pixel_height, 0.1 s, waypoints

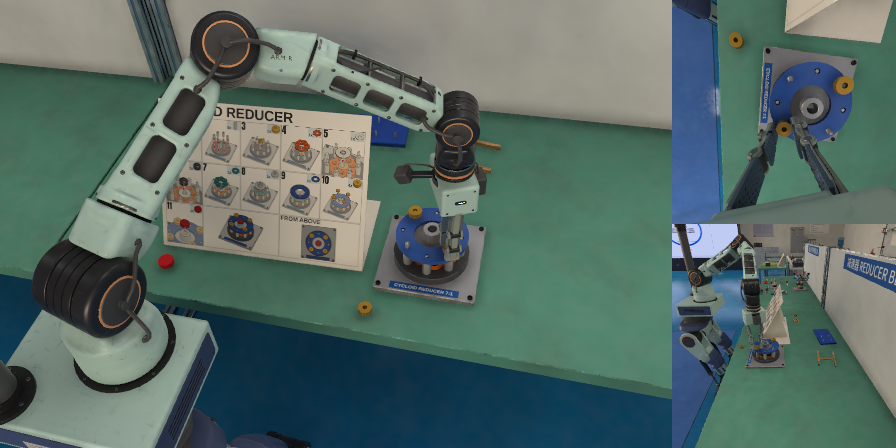R 130 922 784, 0 100 0, -12 0 99, 25. Base. Camera 1024, -6 74 67, 100 8 0

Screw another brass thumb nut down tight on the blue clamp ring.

R447241102500510500511 B500500500
